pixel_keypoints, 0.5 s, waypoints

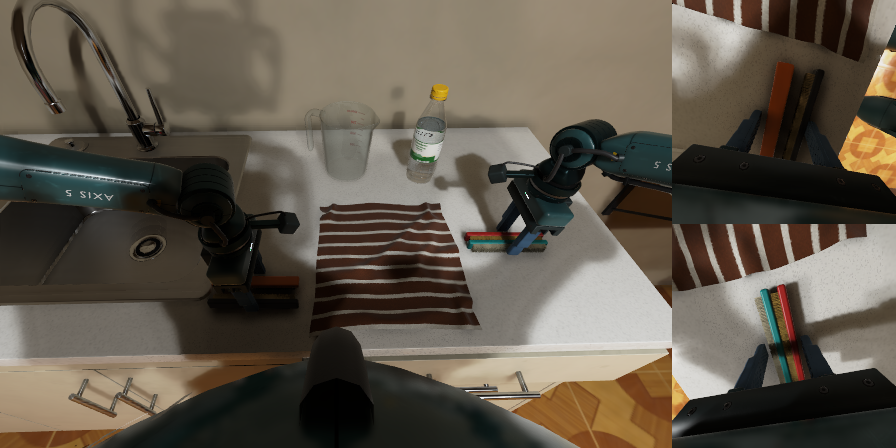R 330 25 607, -9 66 74, 1 -75 66, 47. L -137 105 538, 8 67 74, -1 74 -67, 61. Base. Head 0 48. Camera 1403, 0 -67 -74

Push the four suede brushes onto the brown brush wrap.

R707449500676536504666501496 L395525500415619508421565493 B500500500 E500500
